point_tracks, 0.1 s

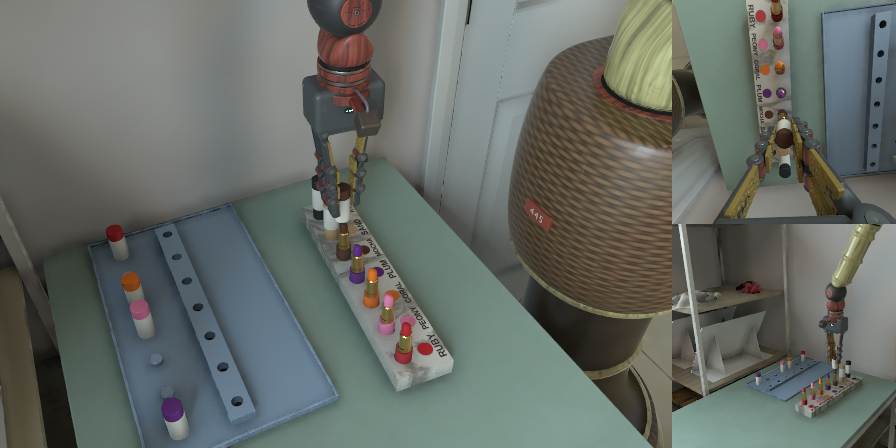R 9 -41 871, 0 74 67, -93 24 -27, 21. Base. Camera 1480, 0 -74 -67
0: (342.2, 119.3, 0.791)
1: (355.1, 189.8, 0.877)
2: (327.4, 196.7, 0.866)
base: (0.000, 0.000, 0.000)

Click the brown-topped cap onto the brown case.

0: (343.9, 119.8, 0.792)
1: (349.8, 191.8, 0.876)
2: (336.4, 195.1, 0.870)
